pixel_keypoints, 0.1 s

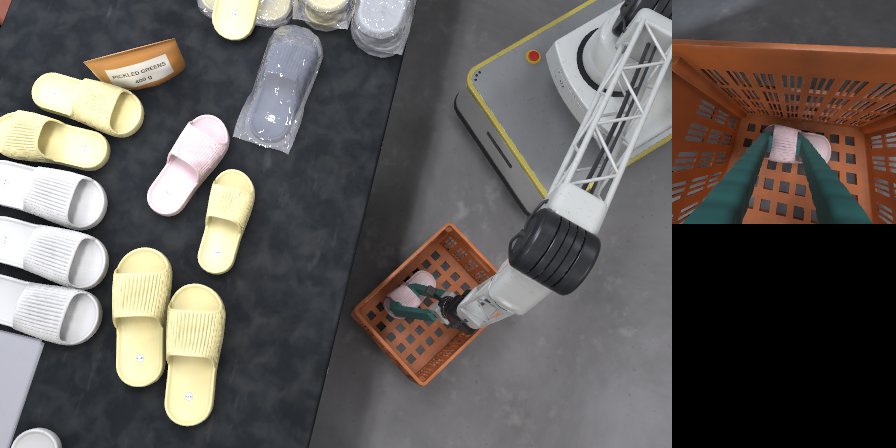R 229 247 2017, -29 4 96, 71 -66 24, 57. Camera 2092, 0 -19 -98

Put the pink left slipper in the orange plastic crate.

R584616500557629498581594502
